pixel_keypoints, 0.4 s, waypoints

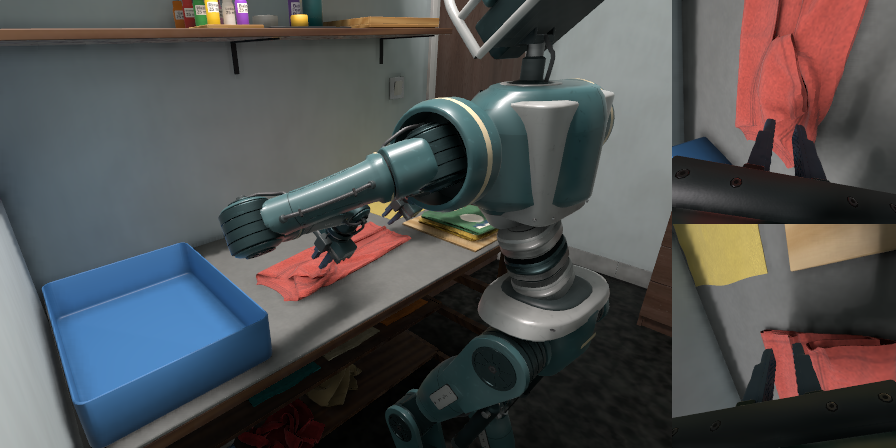R 173 -22 1328, -40 52 75, 56 79 -25, 21. L -41 91 1032, -37 60 71, 58 75 -32, 22. Base. Camera 570, -4 -92 -40

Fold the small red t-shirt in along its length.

R566440499547474496558489487 L496489507491551491479533501 B500500500
